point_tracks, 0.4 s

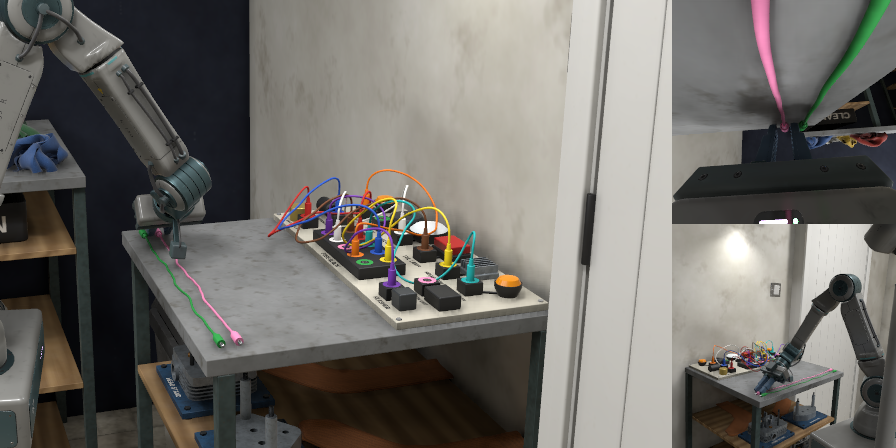R -309 7 1958, -31 32 90, -93 10 -36, 18. Base. Camera 606, 2 -96 -29
0: (170.5, 204.2, 1.850)
1: (168.9, 226.0, 1.964)
2: (147.3, 228.1, 1.951)
base: (0.000, 0.000, 0.000)

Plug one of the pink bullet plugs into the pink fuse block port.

0: (170.5, 204.6, 1.850)
1: (163.9, 226.9, 1.961)
2: (152.5, 228.1, 1.954)
